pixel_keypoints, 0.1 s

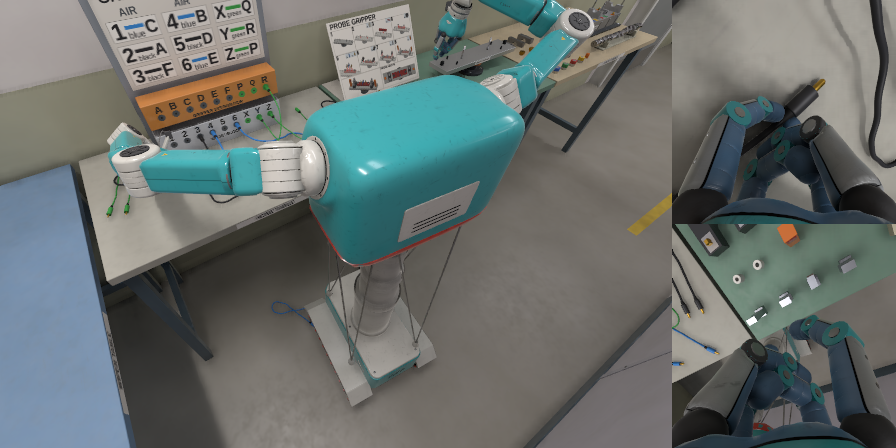R 341 -559 1065, -16 50 85, 71 66 -25, 0, tips 0 18 96, 15 0 123, 0 -16 67, -15 0 123. L -493 -163 1077, 41 33 85, 73 -67 -9, 0, tips 0 -18 96, 9 0 121, 0 16 68, -8 0 121. Base. Camera 1597, 1 -62 -78

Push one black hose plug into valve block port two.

R619190500t500506489i500500500m500500508r500500500 L321399502354425502350430502t500494489i488500493m500500508r512500493 B500500500
